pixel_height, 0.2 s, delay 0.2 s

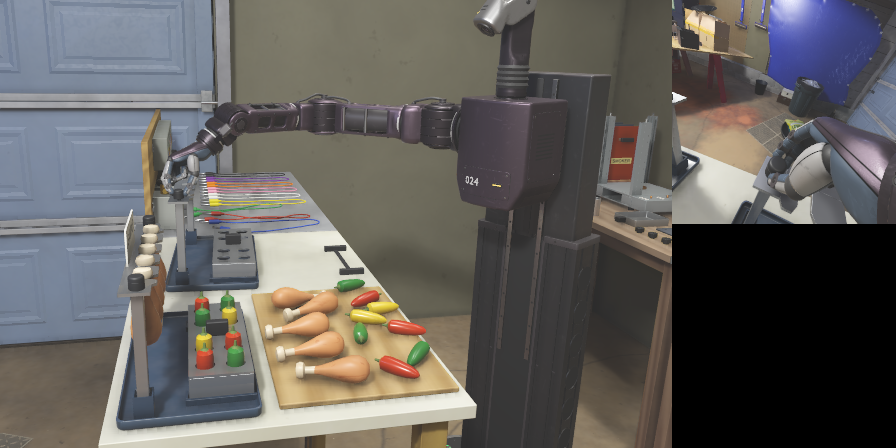R -335 312 1379, -6 92 -39, -99 -11 -10, 14, tips 13 26 104, 21 54 106, 5 51 105, -8 36 47, -18 35 43. Base. Camera 535, 1 27 96, 100 -2 0

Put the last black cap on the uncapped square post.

R178188226500500500505t500496500i500503500m500503500r500499500l500500500
